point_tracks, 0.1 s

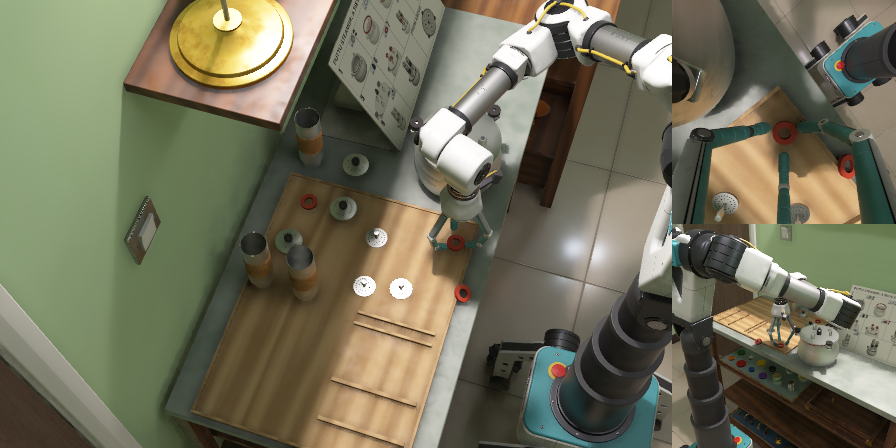R 244 30 1920, 5 47 88, 5 88 -47, 43, tips 0 -28 199, 24 14 199, -25 14 199. Base. Camera 1747, -4 -47 -88
0: (458.7, 209.1, 1.814)
1: (452.9, 224.1, 1.934)
2: (456.3, 251.4, 1.905)
3: (0.000, -0.028, 0.199)
4: (0.024, 0.014, 0.199)
5: (-0.025, 0.014, 0.199)
base: (0.000, 0.000, 0.000)

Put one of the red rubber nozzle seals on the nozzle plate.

0: (458.7, 210.7, 1.819)
1: (453.0, 226.8, 1.939)
2: (456.1, 251.5, 1.911)
3: (0.000, -0.023, 0.199)
4: (0.020, 0.011, 0.199)
5: (-0.020, 0.012, 0.199)
